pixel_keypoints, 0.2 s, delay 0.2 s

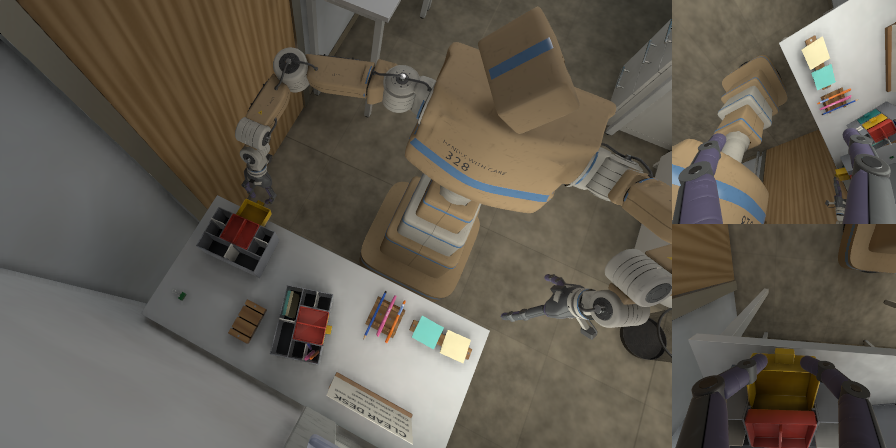R -255 -88 1320, -10 51 86, 91 39 -12, 36, tips 0 -27 146, 0 26 147. L 454 171 924, -20 10 98, -79 57 -22, 126, tips 0 75 146, 0 -74 147. Base. Camera 1316, 0 -30 -95

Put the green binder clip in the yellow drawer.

R418410448413441453429450452i500501500 L729614500669636500711579500 B500500500
